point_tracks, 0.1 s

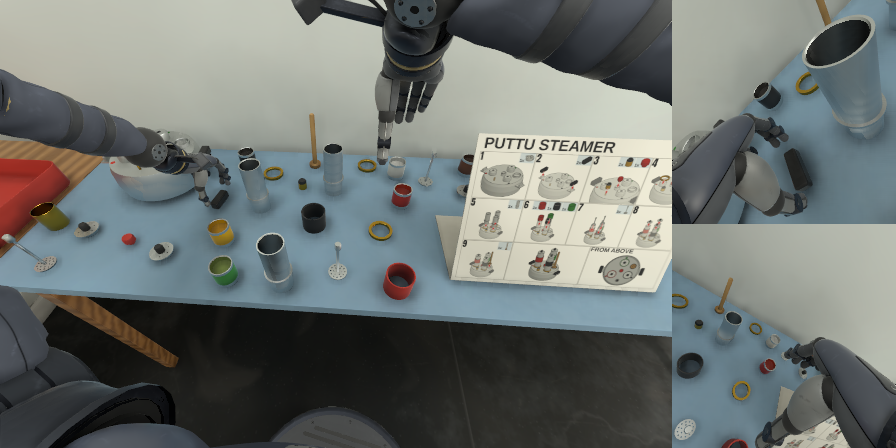R 79 -137 412, 0 66 75, 25 -73 64, 96, tips 15 -12 123, 21 106 124, 4 106 125, -13 107 122, -28 104 102. L -317 -88 721, 0 66 75, -25 73 -64, 71, tips 15 -4 124, 24 -90 125, 7 -90 125, -10 -40 66, -21 -39 59. Base. Head 14 49. Camera 529, 0 -66 -75
0: (401.9, 40.1, 0.322)
1: (382.0, 154.4, 0.375)
2: (391.7, 114.2, 0.449)
3: (0.015, -0.012, 0.123)
4: (0.021, 0.106, 0.124)
5: (0.004, 0.106, 0.125)
6: (-0.013, 0.107, 0.122)
7: (-0.028, 0.104, 0.102)
10: (197.5, 150.8, 0.631)
11: (205.4, 201.5, 0.692)
12: (223.6, 179.0, 0.750)
13: (0.015, -0.004, 0.124)
14: (0.024, -0.090, 0.125)
15: (0.007, -0.090, 0.125)
16: (-0.010, -0.040, 0.066)
17: (-0.021, -0.039, 0.059)
base: (0.000, 0.000, 0.000)
head: (0.250, 0.853)

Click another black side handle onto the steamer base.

0: (401.6, 39.8, 0.322)
1: (381.7, 154.2, 0.375)
2: (391.5, 114.0, 0.449)
10: (199.8, 156.5, 0.643)
11: (207.4, 205.9, 0.705)
12: (225.3, 183.2, 0.763)
13: (0.015, -0.003, 0.124)
17: (-0.021, -0.040, 0.059)
